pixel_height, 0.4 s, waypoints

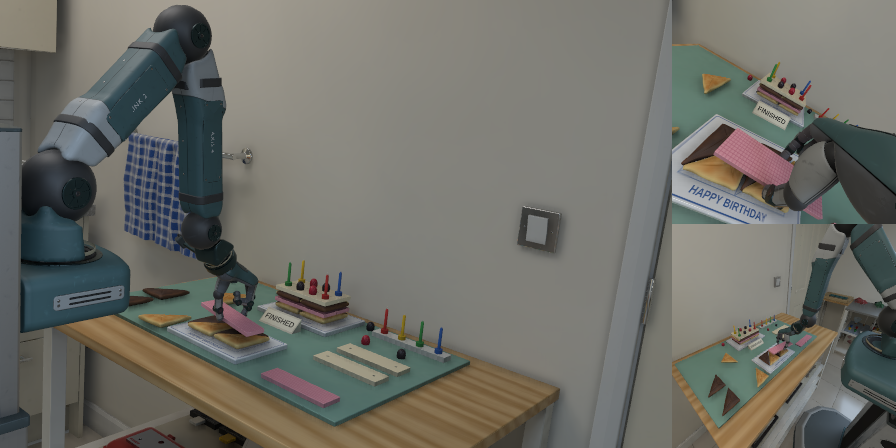R -172 484 1404, -11 98 16, 78 -1 62, 26, tips 15 18 124, 15 75 125, 6 44 68. Base. Camera 572, 2 19 98, 100 -10 0

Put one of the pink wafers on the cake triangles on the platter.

R219309085501493502486t500504500i500496500m500500500 B500500500
